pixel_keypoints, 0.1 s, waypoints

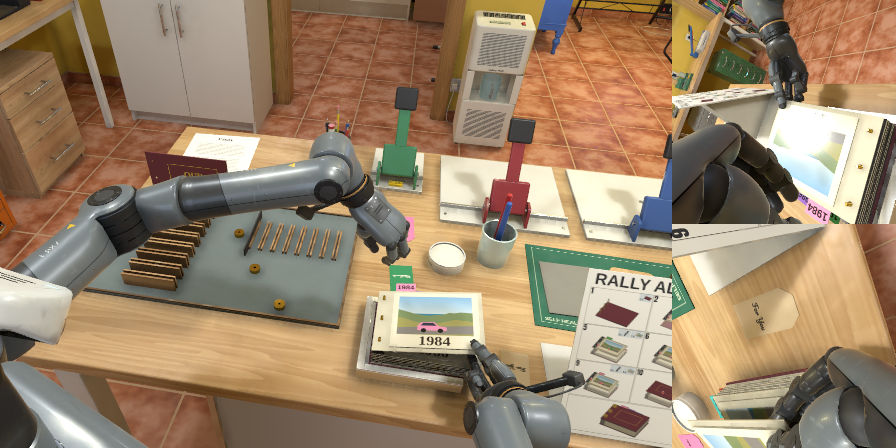R 252 226 914, -29 -62 73, 17 72 67, 0, tips 17 40 123, 24 56 124, 6 55 124, -14 43 57. L 84 51 956, 8 49 87, -81 -47 35, 14, tips 16 -32 124, 25 -62 125, 6 -62 125, -13 -40 66. Base. Camera 870, 3 -76 -65

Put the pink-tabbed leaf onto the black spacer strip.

R674774496638679495638691499t500498500i500502500m500502500r500500500 L520488538514528534532540534t500500500i500500500m500499500r500500500 B500500500
